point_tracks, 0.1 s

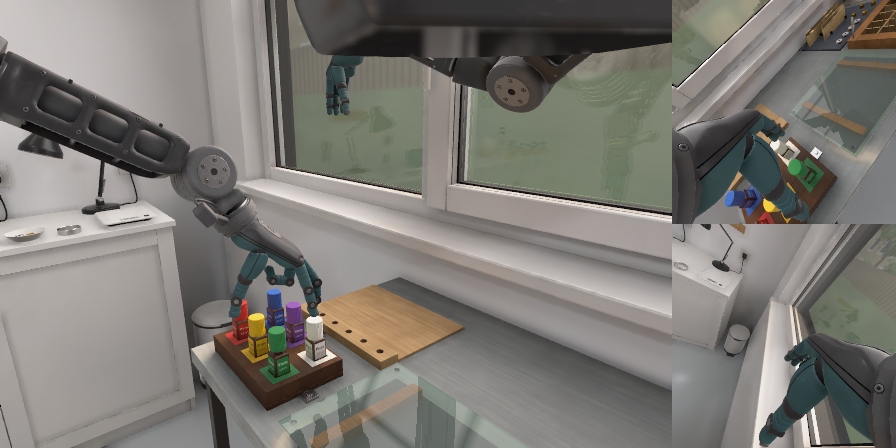R 6 -265 1001, 3 96 26, -27 -24 93, 96, tips 15 -12 123, 21 106 124, 4 106 125, -13 107 122. L -92 127 649, -8 97 24, -96 -1 -29, 96, tips 15 12 123, 24 -106 124, 6 -106 126, -10 -40 66. Camera 432, -3 -96 -27
0: (336.0, 53.5, 0.969)
1: (345.1, 108.7, 0.947)
2: (331.1, 108.8, 1.055)
3: (0.015, -0.012, 0.123)
4: (0.021, 0.106, 0.124)
5: (0.004, 0.106, 0.125)
6: (-0.013, 0.107, 0.122)
10: (278.1, 230.5, 0.620)
11: (234.3, 309.4, 0.632)
12: (311.5, 305.9, 0.666)
13: (0.015, 0.012, 0.123)
14: (0.024, -0.106, 0.124)
15: (0.006, -0.106, 0.126)
16: (-0.010, -0.040, 0.066)

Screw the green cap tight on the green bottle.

0: (336.0, 53.5, 0.969)
1: (345.0, 108.7, 0.947)
2: (331.1, 108.8, 1.055)
10: (278.0, 229.8, 0.621)
11: (236.4, 309.3, 0.631)
12: (309.3, 304.8, 0.666)
13: (0.015, -0.001, 0.124)
14: (0.024, -0.096, 0.125)
15: (0.006, -0.099, 0.126)
